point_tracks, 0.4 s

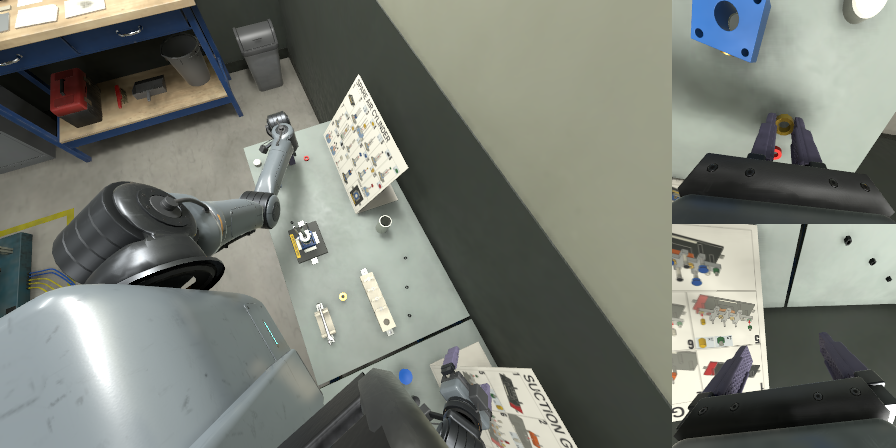R 342 378 580, 56 -18 81, -60 -76 25, 94. L -197 -282 977, 1 32 95, -38 -88 29, 24. Base. Head 53 71. Camera 865, 0 -32 -95
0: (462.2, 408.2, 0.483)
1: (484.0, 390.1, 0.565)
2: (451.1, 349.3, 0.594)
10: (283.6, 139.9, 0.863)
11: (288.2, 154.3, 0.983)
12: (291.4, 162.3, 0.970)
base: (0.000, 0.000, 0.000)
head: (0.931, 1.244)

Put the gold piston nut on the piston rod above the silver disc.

0: (462.2, 408.2, 0.483)
1: (484.1, 390.1, 0.565)
2: (451.1, 349.3, 0.594)
10: (285.4, 148.0, 0.799)
11: (293.9, 161.4, 0.919)
12: (297.6, 168.0, 0.909)
